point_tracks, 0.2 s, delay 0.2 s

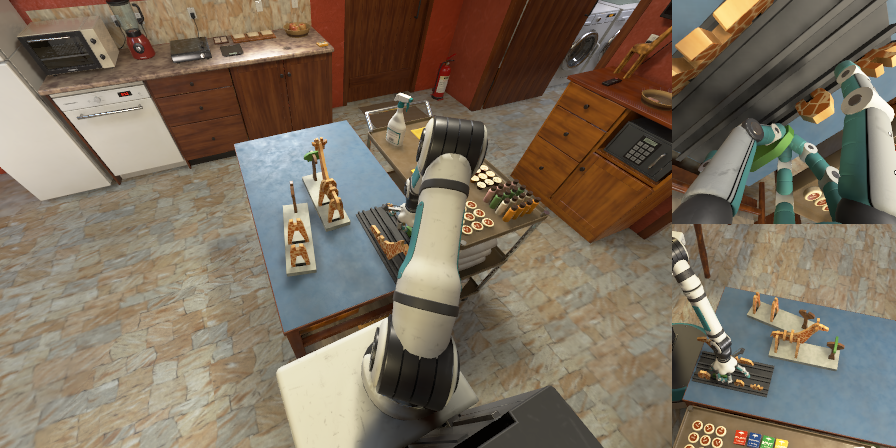R 289 17 1092, 11 52 85, 92 -37 10, 8, tips 0 -11 146, 89 -29 145, 6 10 146, -7 11 145, -91 -29 145. Base. Camera 930, 0 -63 -78
0: (411.7, 210.3, 0.990)
1: (404.8, 228.5, 1.091)
2: (411.0, 225.9, 1.094)
3: (0.000, -0.011, 0.146)
4: (0.089, -0.029, 0.145)
5: (0.006, 0.010, 0.146)
6: (-0.007, 0.011, 0.145)
7: (-0.091, -0.029, 0.145)
base: (0.000, 0.000, 0.000)

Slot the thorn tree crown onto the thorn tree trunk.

0: (403.1, 195.7, 0.951)
1: (396.9, 219.0, 1.043)
2: (405.0, 214.9, 1.050)
3: (0.000, 0.019, 0.121)
4: (0.089, -0.028, 0.145)
5: (-0.006, -0.015, 0.125)
6: (0.005, -0.012, 0.127)
7: (-0.089, -0.029, 0.145)
